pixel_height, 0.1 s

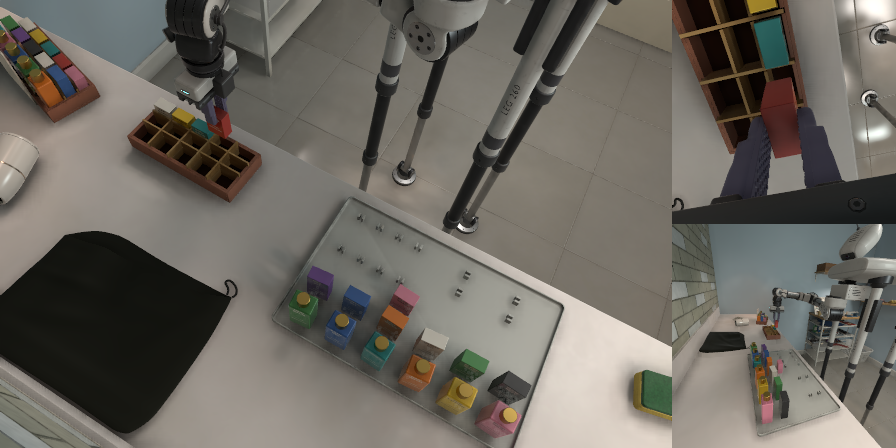R -182 764 628, 0 100 0, 51 0 86, 21. Base. Camera 901, 5 89 46, 100 -5 0

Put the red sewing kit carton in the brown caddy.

R216115128500500501479 B500500500
